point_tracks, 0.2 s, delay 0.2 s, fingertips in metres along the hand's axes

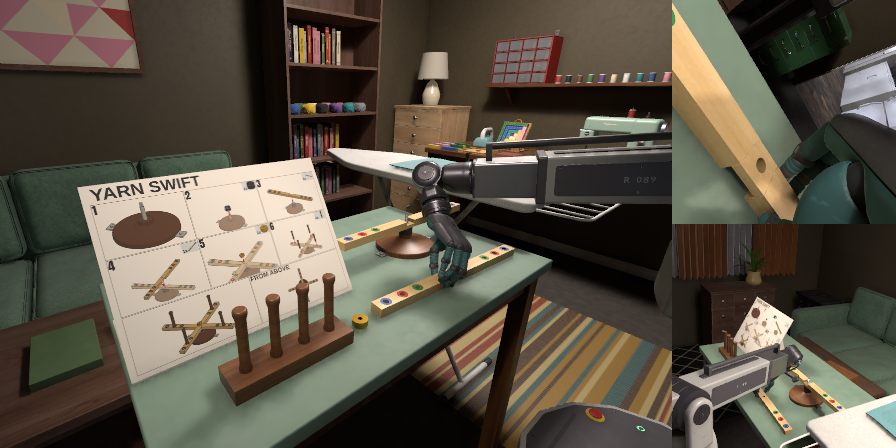R 236 118 769, -31 95 11, 62 29 -73, 24, tips 16 29 121, 21 68 123, 3 68 123, -13 62 118, -28 66 108. Base. Camera 400, 0 -93 -36
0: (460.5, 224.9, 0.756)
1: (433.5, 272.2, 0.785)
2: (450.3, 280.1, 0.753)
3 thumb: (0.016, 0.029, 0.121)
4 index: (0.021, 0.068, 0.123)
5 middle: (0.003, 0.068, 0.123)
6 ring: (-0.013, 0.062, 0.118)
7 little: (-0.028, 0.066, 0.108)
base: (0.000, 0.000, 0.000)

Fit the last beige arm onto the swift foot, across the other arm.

0: (463.7, 202.1, 0.746)
1: (437.7, 251.0, 0.774)
2: (448.1, 256.1, 0.751)
3 thumb: (0.019, 0.060, 0.106)
4 index: (0.021, 0.053, 0.120)
5 middle: (0.004, 0.055, 0.118)
7 little: (-0.028, 0.065, 0.108)
